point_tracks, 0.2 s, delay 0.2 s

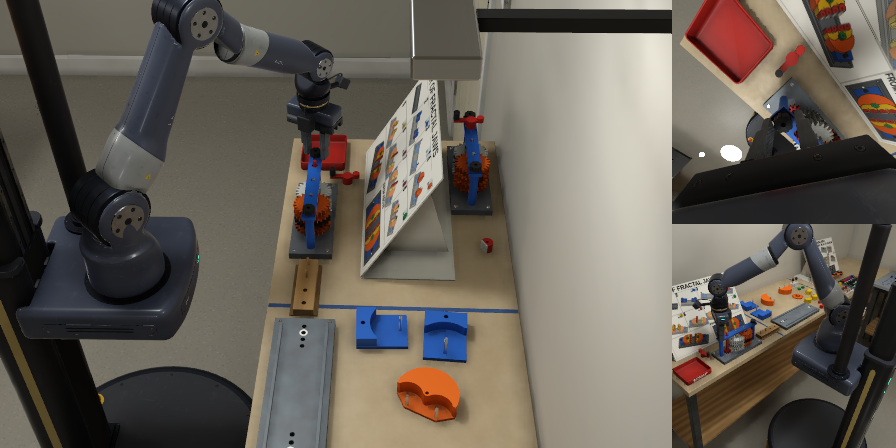R -43 -161 1829, 2 74 67, 87 31 -38, 32. Base. Camera 2022, -2 -75 -67
0: (312.9, 103.4, 1.749)
1: (305.1, 146.1, 1.839)
2: (325.4, 152.8, 1.819)
base: (0.000, 0.000, 0.000)

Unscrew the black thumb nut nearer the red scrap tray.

0: (312.8, 103.4, 1.749)
1: (305.3, 145.9, 1.840)
2: (325.0, 153.1, 1.819)
